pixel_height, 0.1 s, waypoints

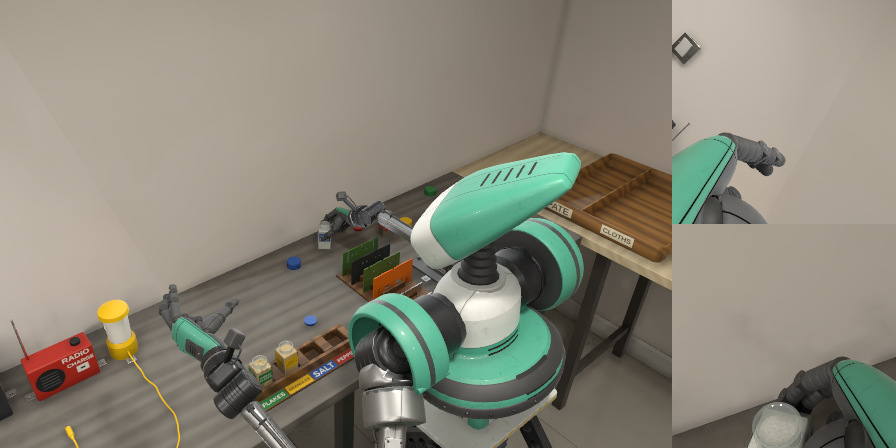R -42 1072 1554, -67 74 -4, -5 1 100, 40, tips 15 17 124, 23 72 125, 6 72 125, -10 40 65, -22 40 59. L -255 739 852, 5 -2 100, 98 18 -4, 96, tips 15 12 123, 23 -106 124, 6 -106 125, -10 -40 66, -21 -39 60. Base. Camera 1130, 0 56 83, 100 0 0

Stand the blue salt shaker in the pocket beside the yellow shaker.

R322226094501499500484t503531492i498484496m499485495r500500496l501500497 L202297392500500499500t500500500i499500500m500500500r500500500l500500500 B500500500
